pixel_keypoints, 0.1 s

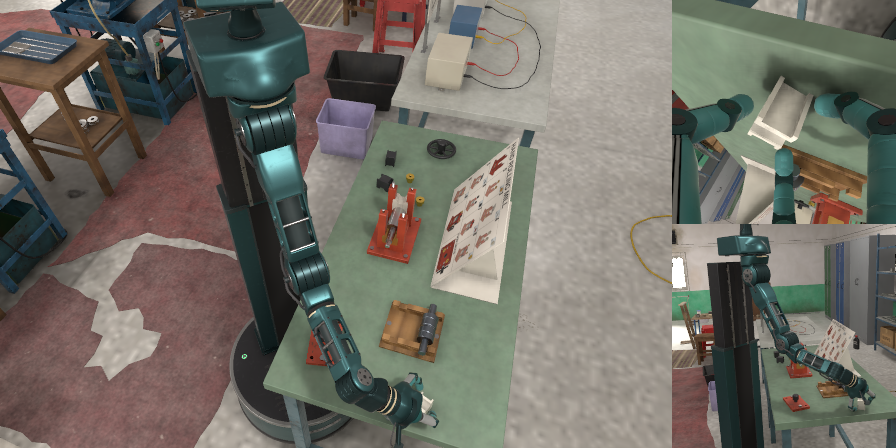R 197 433 1210, 46 29 84, -71 -44 55, 61, tips 0 -38 152, 34 19 153, -34 19 152. Base. Camera 1233, -2 -66 -75

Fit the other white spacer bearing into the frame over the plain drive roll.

R563768500593781502568752498t500504500i497498500m503498500 B500500500
